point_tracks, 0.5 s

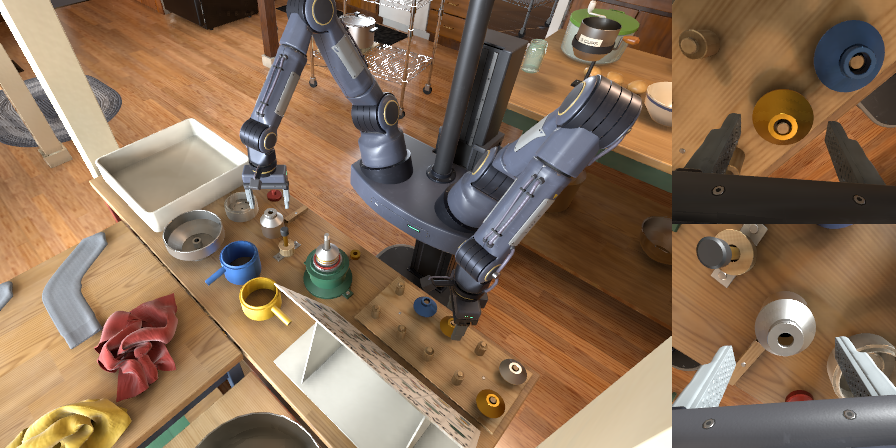R -186 -58 1133, 0 69 72, -100 0 0, 86. L 275 222 940, 0 69 72, 9 -72 69, 72. Base. Camera 1670, 0 -69 -72
0: (263.2, 168.6, 1.046)
1: (287.6, 202.4, 1.133)
2: (249.7, 202.4, 1.133)
10: (465.7, 289.0, 0.853)
11: (451.4, 301.8, 0.971)
12: (456.0, 336.9, 0.908)
base: (0.000, 0.000, 0.000)

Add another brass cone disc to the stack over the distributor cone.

10: (463.4, 294.1, 0.868)
11: (449.6, 306.1, 0.986)
12: (454.0, 340.9, 0.922)
